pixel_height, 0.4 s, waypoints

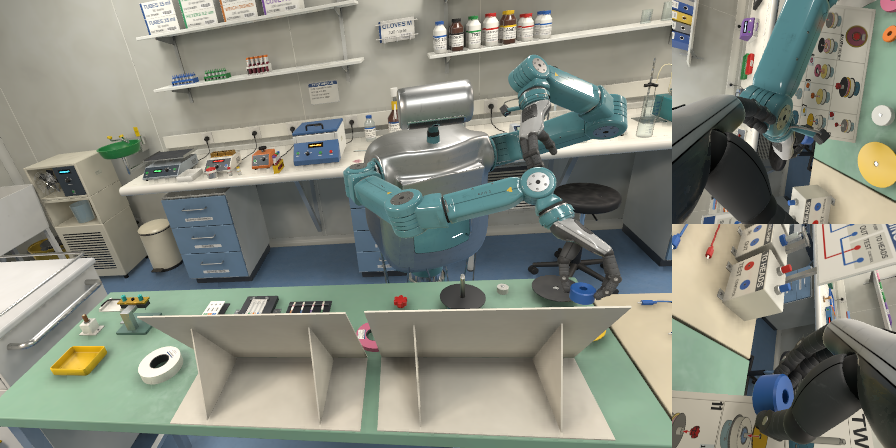R 415 523 635, -24 88 -41, 79 -7 -61, 37, tips 15 20 124, 21 72 125, 4 73 125. L 438 343 868, 37 88 -29, 61 0 79, 96, tips 15 26 115, 21 -120 115, 4 -120 117. Base. Camera 715, -6 44 90, 99 14 0

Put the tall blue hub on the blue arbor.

R582288192500500500485t500510498i500494499m500496499 L546162373500500500500t500500500i500500500m500500500 B417439498
